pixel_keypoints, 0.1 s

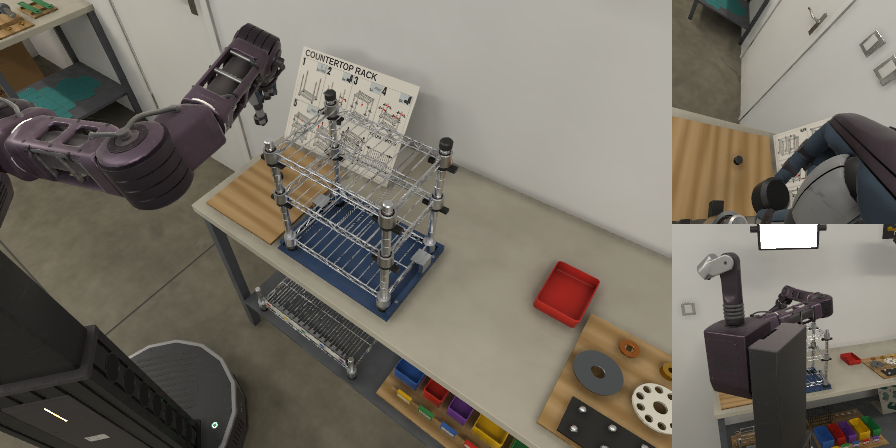R -152 -218 861, 7 65 75, -30 -71 64, 14, tips 12 20 105, 12 55 106, 6 38 53, -9 36 47, -18 35 43. Base. Camera 934, -6 -64 -76

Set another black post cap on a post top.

R414262492428349500425341489t500509498i502490498m500500501r500500500l500500500 B500500500
